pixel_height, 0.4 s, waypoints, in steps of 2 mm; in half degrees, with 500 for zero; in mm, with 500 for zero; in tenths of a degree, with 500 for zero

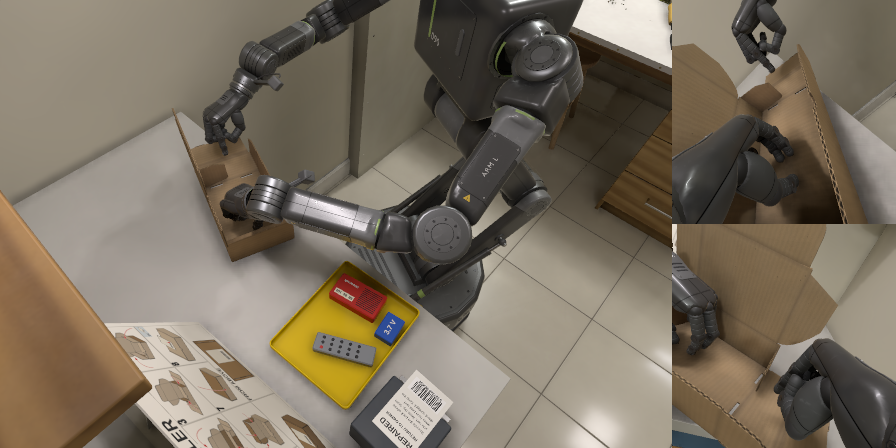R -257 772 771, -7 91 -40, -77 -31 -57, 0, tips 21 44 80, 18 48 125, 6 44 75, -10 40 66, -22 39 60. L -183 815 597, -8 100 2, 65 7 -76, 23, tips 15 -28 124, 24 -66 126, 6 -65 125, -10 -40 66, -21 -39 59. Base. Camera 1664, 1 81 58, 100 -1 0

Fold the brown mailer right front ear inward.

R228137453507464506500t500500499i499501500m500500499r500500500l500500500 L251222419501500499501t500499501i500500500m500500500r500500500l501500500 B500500500
